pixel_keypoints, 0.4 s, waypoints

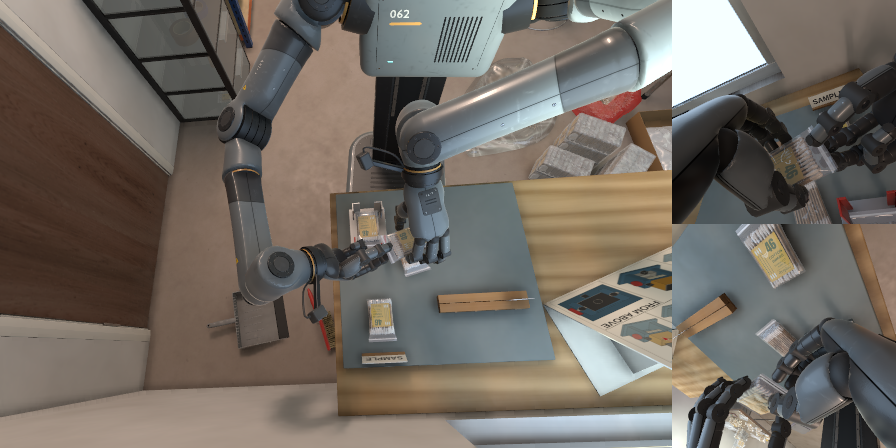R 92 52 654, 92 -39 6, 8 33 94, 12, tips 17 32 123, 25 60 125, 6 61 124, -13 40 66. L 136 31 651, -6 43 90, -34 -86 38, 48, tips 18 -15 124, 26 -79 125, 6 -79 125, -17 -97 121. Base. Camera 786, -7 -34 -94

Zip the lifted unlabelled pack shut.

R489577500547537509546541491t500506500i500494500m500493500r500500500 L589480500565505496576541504t502481497i499510499m500508498r500501499 B500500500
